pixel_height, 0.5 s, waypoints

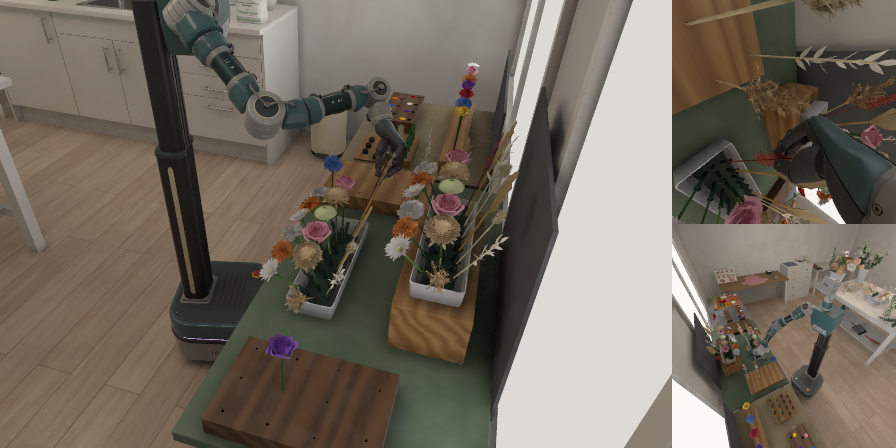R 143 703 1210, -38 66 -65, 92 33 -20, 0, tips 15 40 125, 24 55 125, 6 53 126, -10 41 59, -20 38 56. Base. Camera 893, 1 59 81, 100 -3 0

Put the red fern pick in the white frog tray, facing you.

R381173188499500501500t501512495i499495498m500494497r500500499l500501500 B499500500
